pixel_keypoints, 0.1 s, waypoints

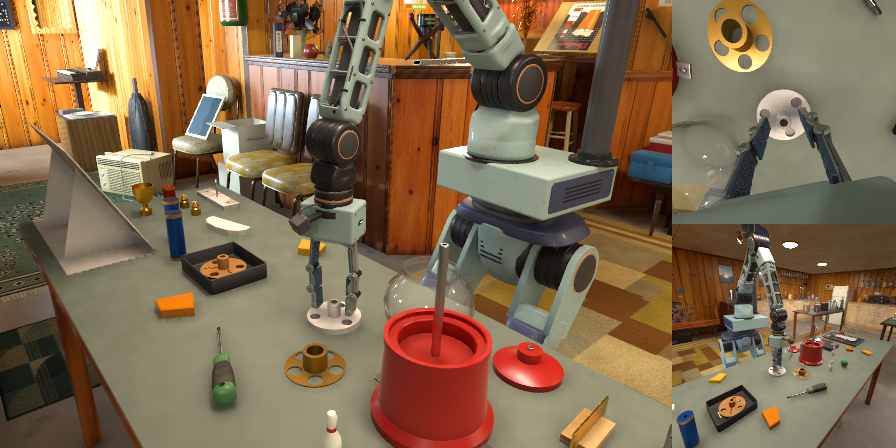R -4 132 888, 0 93 36, -91 -15 38, 52. Base. Camera 486, 0 -93 -36

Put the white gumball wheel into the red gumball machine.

R497516500504612509489606491 B500500500
